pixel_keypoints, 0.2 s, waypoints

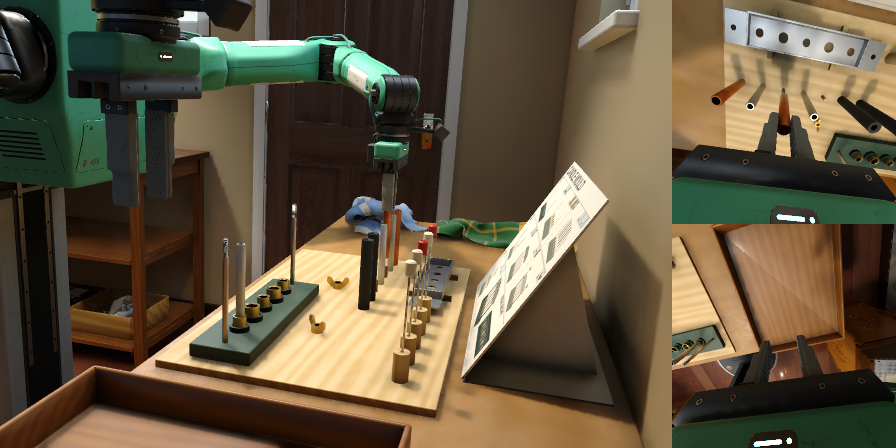R -162 -31 517, -4 97 23, -33 20 -92, 34. L 102 -40 1198, -4 97 23, -27 21 -94, 16. Base. Camera 387, 4 -97 -22

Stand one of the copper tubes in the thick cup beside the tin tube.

R304222500 L543351477538446483541444471 B500500500
